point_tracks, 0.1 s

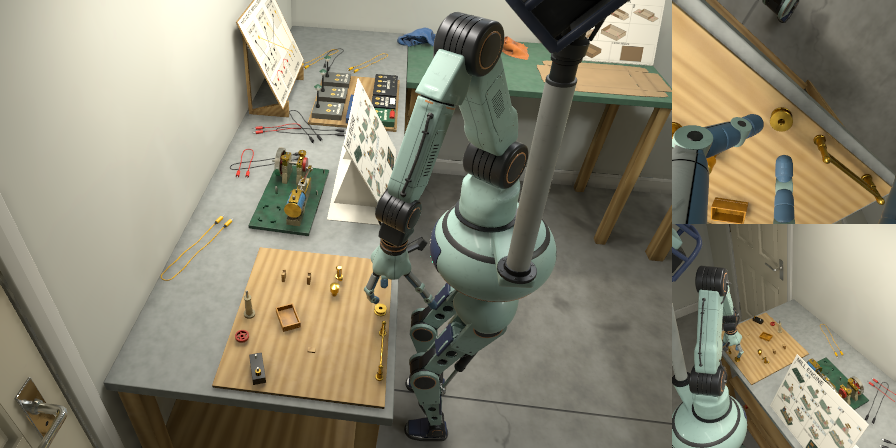R 120 164 1232, -4 76 65, 8 65 -76, 100, tips 0 -30 146, 98 56 127, -26 15 146. Base. Camera 1853, 3 -76 -65
0: (390.7, 255.7, 1.154)
1: (381.7, 273.9, 1.277)
2: (389.3, 311.5, 1.187)
3: (0.000, -0.030, 0.146)
4: (0.098, 0.056, 0.127)
5: (-0.026, 0.015, 0.146)
base: (0.000, 0.000, 0.000)

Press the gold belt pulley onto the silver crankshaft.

0: (391.9, 260.2, 1.156)
1: (383.0, 278.5, 1.279)
2: (390.7, 316.0, 1.187)
3: (0.000, -0.030, 0.147)
